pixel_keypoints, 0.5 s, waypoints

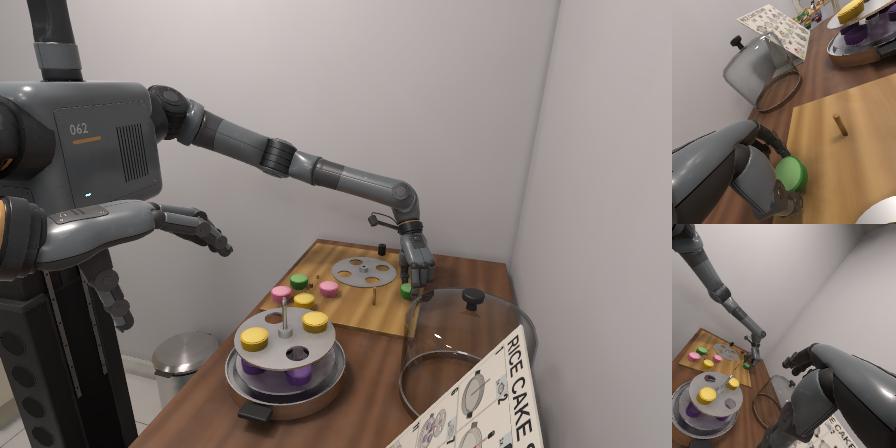R -186 58 440, 34 68 65, 61 -68 41, 96, tips 17 -13 122, 29 106 123, 6 107 125, -18 107 121. L 190 161 1011, -1 94 35, -28 -33 90, 29, tips 17 -14 124, 26 -75 125, 6 -44 74, -13 -40 66. Base. Camera 544, 1 -94 -35

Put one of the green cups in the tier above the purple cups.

L575505476569569470575578485t501488499i499512498m500500494r500500495 B500500500
